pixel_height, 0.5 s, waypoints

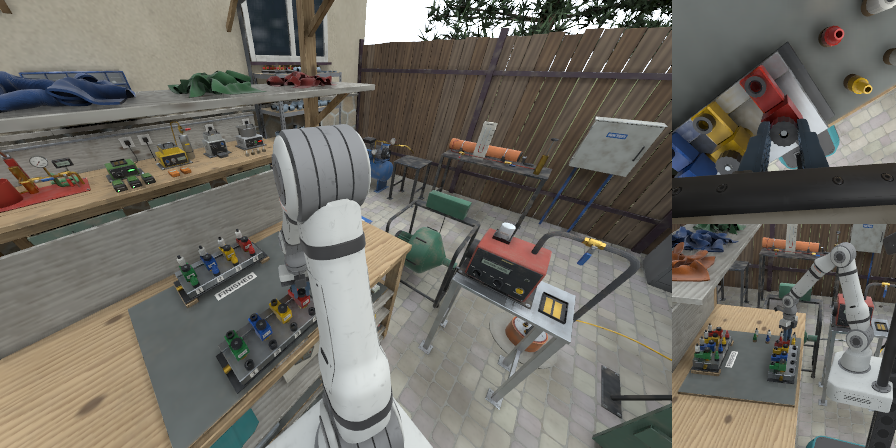R -112 610 469, 0 100 1, 96 -1 27, 27. Base. Camera 728, 0 58 81, 100 0 0

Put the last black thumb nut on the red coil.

R301292116500640502490 B500500500
